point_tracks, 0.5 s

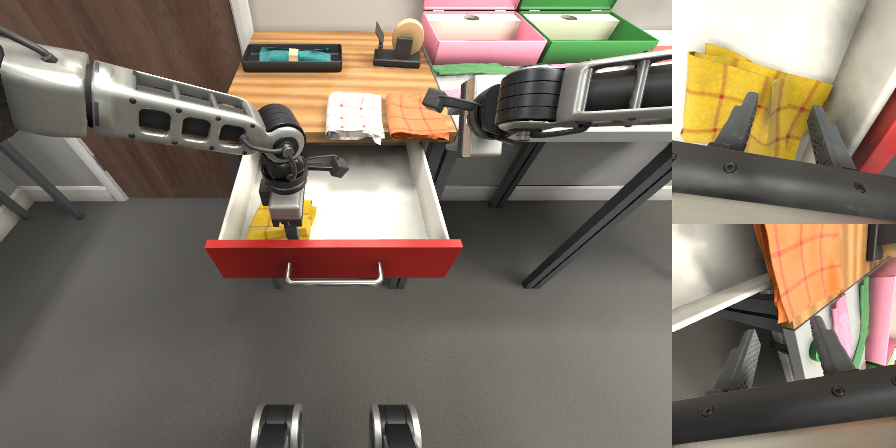R 214 -172 538, -1 -17 99, -1 -99 -17, 51. L -78 6 565, 0 61 79, 1 79 -61, 50. Base. Head 0 52. Camera 1172, 0 -62 -79
0: (487.6, 115.2, 0.420)
1: (452.3, 147.9, 0.544)
2: (454.6, 107.4, 0.532)
10: (286.1, 180.3, 0.470)
11: (292.7, 241.1, 0.544)
12: (295.4, 211.8, 0.587)
base: (0.000, 0.000, 0.000)
head: (0.000, 0.908)

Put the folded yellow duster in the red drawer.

0: (487.7, 115.2, 0.420)
1: (452.4, 147.9, 0.544)
2: (454.7, 107.3, 0.532)
10: (280.0, 152.8, 0.428)
11: (288.8, 219.4, 0.510)
12: (291.7, 188.0, 0.548)
